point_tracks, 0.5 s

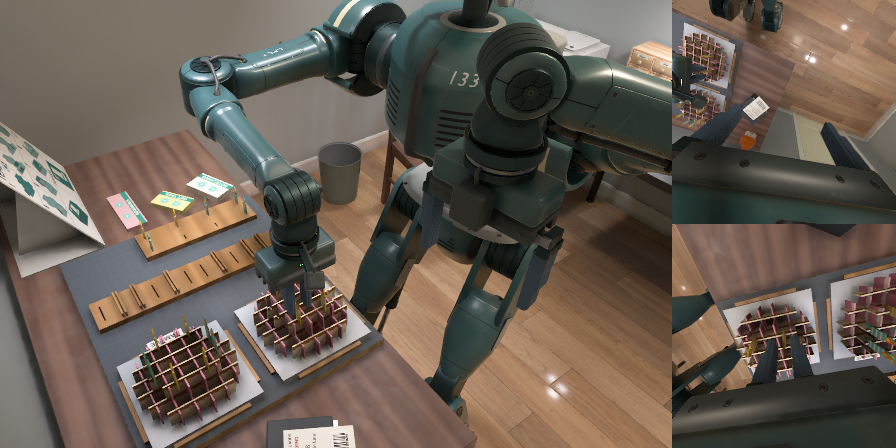R -60 122 857, -1 75 66, -83 36 -43, 19. L 144 41 559, 0 77 64, 69 47 -56, 110. Base. Camera 771, 0 -77 -64
0: (294.2, 245.5, 0.778)
1: (307.3, 295.5, 0.865)
2: (286.2, 305.9, 0.849)
10: (498.0, 165.6, 0.483)
11: (531.3, 297.4, 0.523)
12: (425.8, 233.1, 0.596)
base: (0.000, 0.000, 0.000)

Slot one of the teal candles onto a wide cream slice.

0: (292.6, 225.2, 0.758)
1: (306.2, 278.5, 0.845)
2: (284.6, 288.8, 0.828)
